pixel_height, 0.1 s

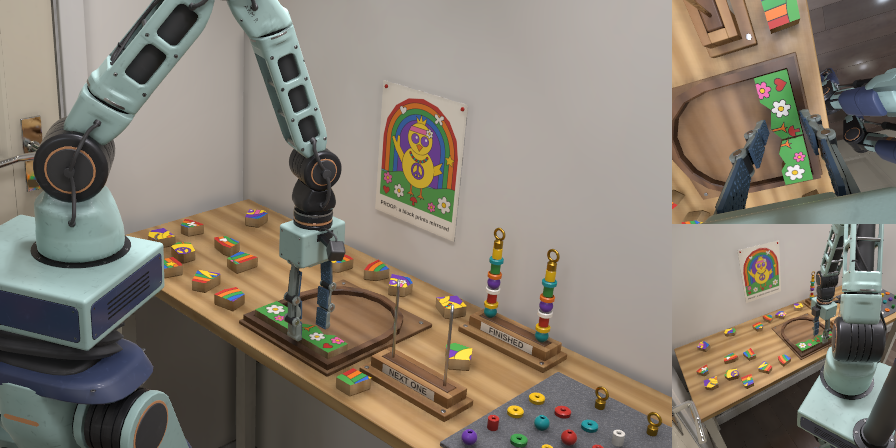R -11 799 1440, 0 100 0, -72 0 -69, 52. Base. Camera 848, 2 39 92, 100 -4 0

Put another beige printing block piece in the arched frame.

R310311071500509500494 B500500500
